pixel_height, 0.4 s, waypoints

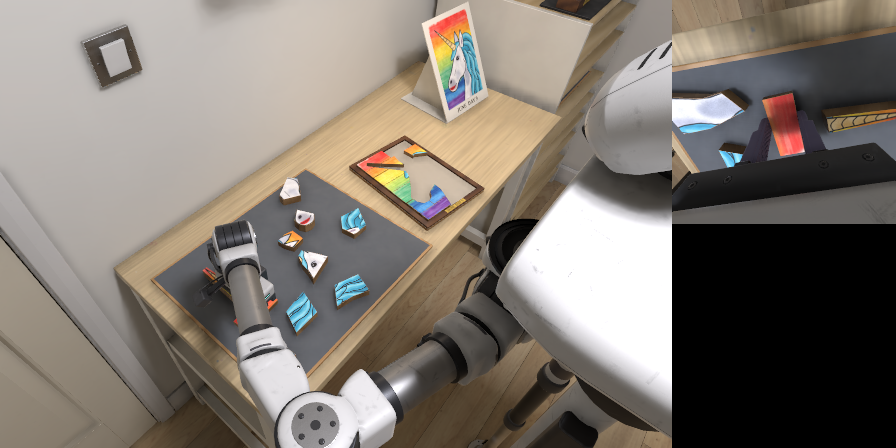R -172 815 489, -1 100 -1, -80 0 61, 37. Base. Camera 842, 0 74 67, 100 0 0

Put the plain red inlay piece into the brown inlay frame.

R251310032500501500491 B500500500
